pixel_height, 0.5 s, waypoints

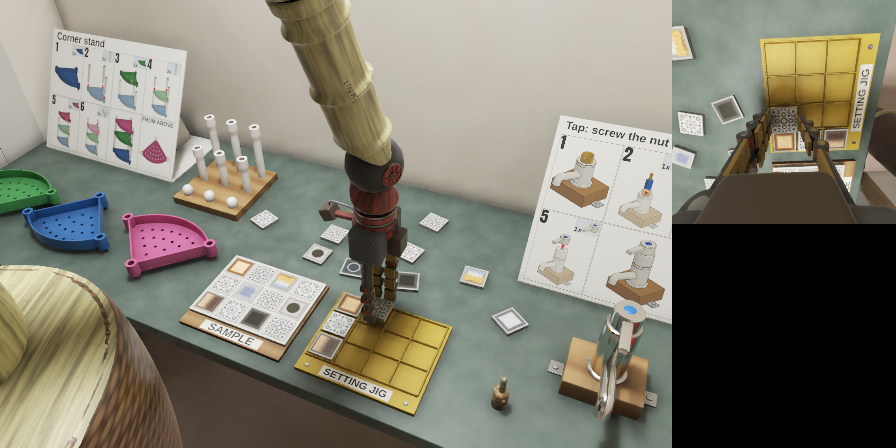R 27 723 661, 0 100 0, -45 0 -89, 43. Camera 773, -4 64 77, 100 6 0

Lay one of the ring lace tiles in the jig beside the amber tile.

R375301043501501500495
